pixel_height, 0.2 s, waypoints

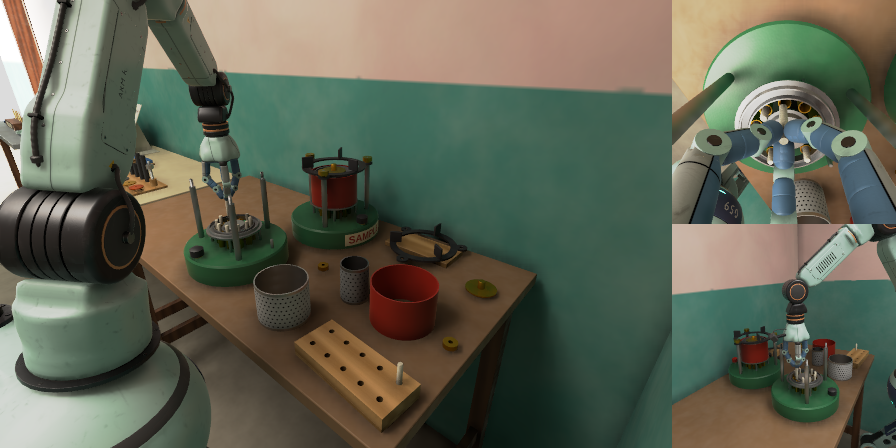R -285 332 892, 0 100 0, 99 0 -10, 3, tips 0 -10 145, 8 4 146, -9 5 146. Base. Camera 506, -1 43 90, 100 2 0

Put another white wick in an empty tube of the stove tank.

R225193174500500500497t500512493i482491488m518490488 B500500500
